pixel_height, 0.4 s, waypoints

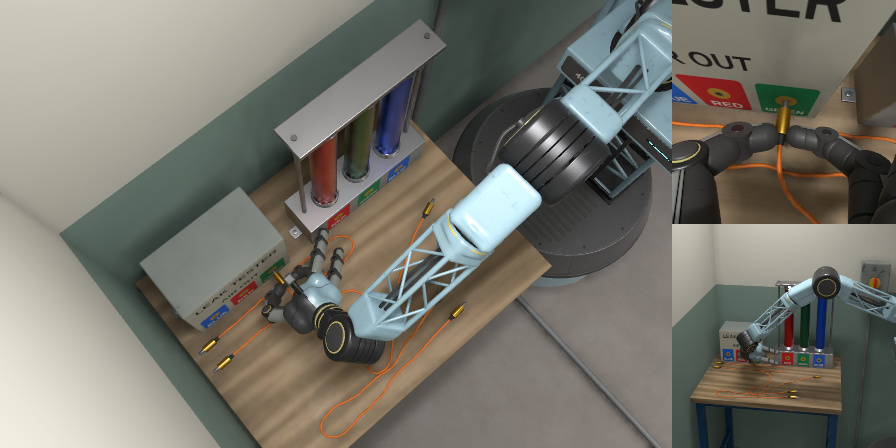R -107 1393 297, -50 70 51, 72 0 70, 7, tips 0 -18 158, 30 125 156, 0 12 161, -30 127 155. Base. Camera 1448, 0 96 29, 100 0 0

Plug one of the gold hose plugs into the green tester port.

R281278055500500500493t500523484i500501499m500465471r500500500 B500500500
